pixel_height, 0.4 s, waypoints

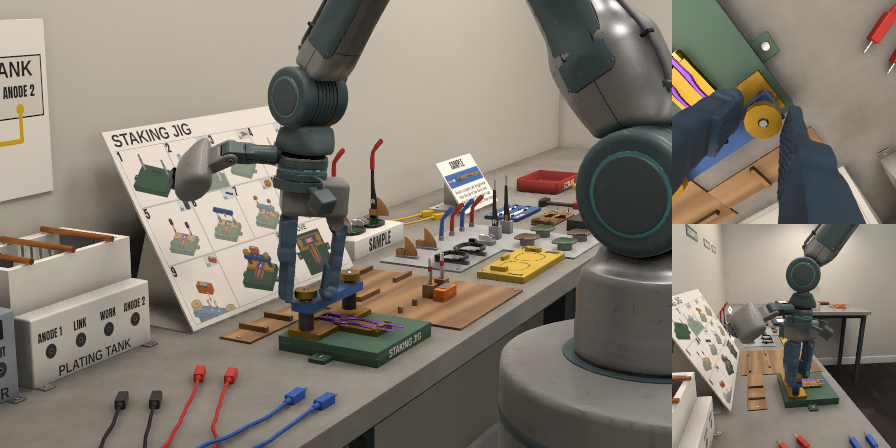R -58 380 1380, -9 100 -1, -99 -9 -13, 35. Base. Camera 454, 0 21 98, 100 1 0

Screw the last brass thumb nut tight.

R298292075500389500500 B500500500
